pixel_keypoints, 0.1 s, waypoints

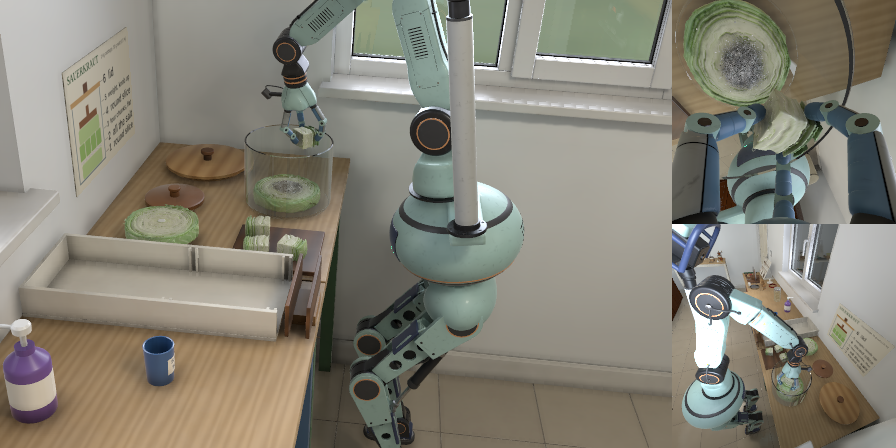R -84 -237 2046, 12 80 59, 77 -45 46, 50, tips 0 -30 145, 28 17 146, -32 18 146. Base. Camera 924, 5 -88 -47

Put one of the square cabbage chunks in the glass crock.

R460348519458412520474400516t500506498i483497495m521493493 B500500500
